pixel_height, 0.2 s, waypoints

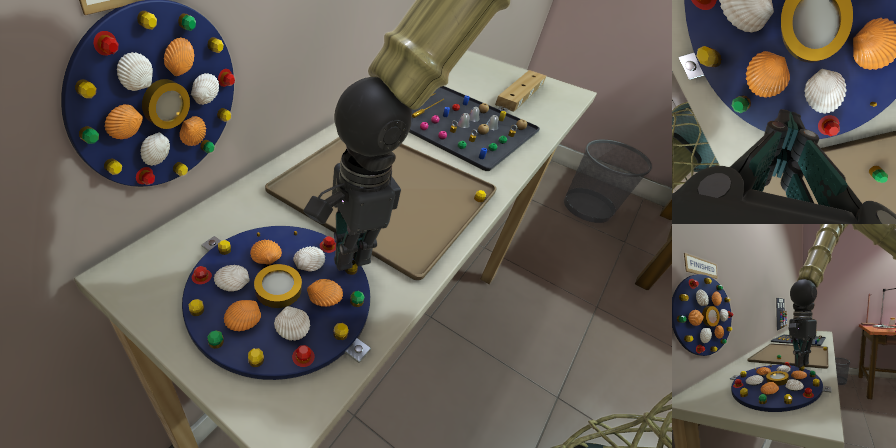R 56 480 442, -1 100 0, -34 0 94, 0. Base. Camera 523, 4 69 73, 100 -6 0

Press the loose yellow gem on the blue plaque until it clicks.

R353253047500500500501 B500500500
